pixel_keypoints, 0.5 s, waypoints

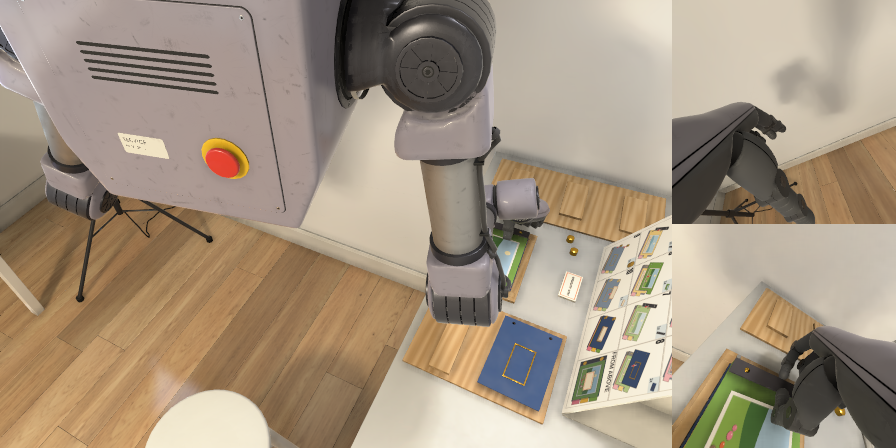R 396 14 1131, 5 67 74, 60 -62 51, 6, tips 15 30 109, 22 57 110, 5 45 63, -12 43 55, -28 40 51. L -336 -247 1257, 5 68 73, -28 71 -65, 96, tips 15 12 123, 26 -105 124, 5 -106 125, -16 -106 122, -40 -102 103. Base. Camera 1619, -5 -69 -73

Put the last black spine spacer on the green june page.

R686452502671512503675505500t501506498i500494497m500500500r500500500l500500500 L353288500 B500500500
